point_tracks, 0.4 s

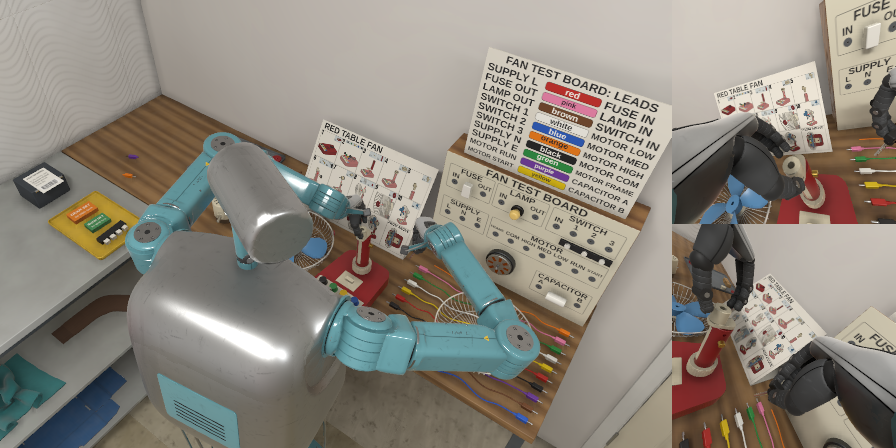R 218 59 1457, -9 56 83, 2 -83 56, 7, tips 16 34 124, 21 56 125, 5 55 125. L 68 8 1476, 31 70 64, -14 70 -70, 42, tips 15 -18 124, 21 -76 125, 4 -76 125. Base. Camera 1281, 2 -70 -71
0: (426.9, 219.8, 1.358)
1: (416.8, 249.3, 1.449)
2: (416.3, 240.8, 1.464)
3: (0.016, 0.034, 0.124)
4: (0.021, 0.056, 0.125)
5: (0.005, 0.055, 0.125)
10: (347.1, 193.4, 1.398)
11: (359.1, 234.2, 1.454)
12: (361.5, 217.9, 1.497)
13: (0.015, -0.018, 0.124)
14: (0.021, -0.076, 0.125)
15: (0.004, -0.076, 0.125)
base: (0.000, 0.000, 0.000)

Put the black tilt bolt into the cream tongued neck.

0: (427.2, 242.1, 1.365)
1: (401.3, 253.8, 1.468)
2: (403.3, 247.1, 1.475)
3: (0.018, 0.051, 0.118)
4: (0.020, 0.045, 0.121)
5: (0.005, 0.049, 0.122)
10: (348.3, 196.6, 1.405)
11: (360.3, 237.1, 1.461)
12: (362.7, 220.7, 1.504)
13: (0.015, -0.018, 0.125)
15: (0.004, -0.076, 0.126)
